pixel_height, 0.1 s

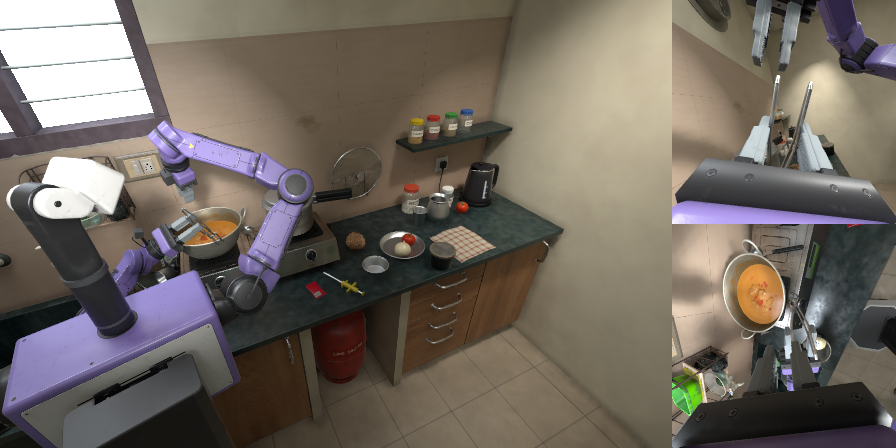R -475 445 864, -20 92 32, 67 37 -65, 22. L -482 545 866, 80 -37 47, 59 38 -71, 39. Base. Camera 974, -3 55 83, 100 5 0

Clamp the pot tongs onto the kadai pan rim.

R178196529500512500500 L192219431501503498490
